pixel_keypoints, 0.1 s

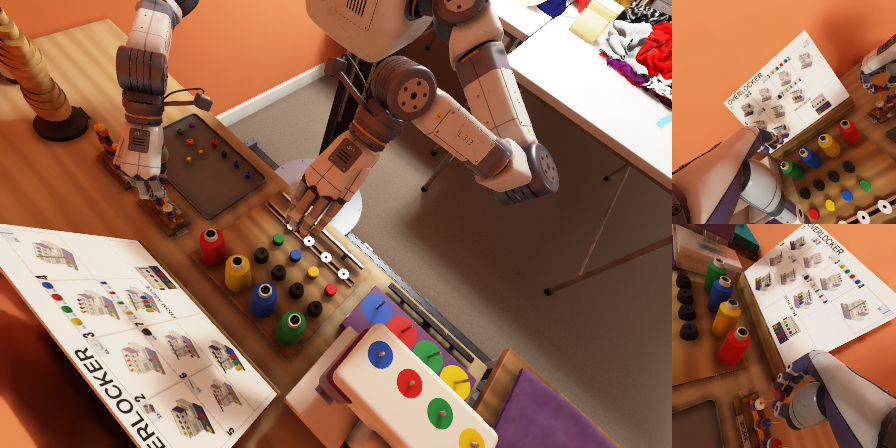R -362 -77 705, -21 48 85, -4 87 -50, 11, tips 15 33 124, 24 59 126, 6 59 125, -10 41 59, -21 41 54. L -32 -39 578, -22 48 85, 65 -57 50, 96, tips 15 12 123, 21 -106 124, 4 -106 125, -13 -107 122, -28 -104 102. Base. Camera 1550, 22 -48 -85

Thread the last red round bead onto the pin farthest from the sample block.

R310391517326442510323454518t502509498i498494498m500497499r500501499l500500500 L495394500 B500500500
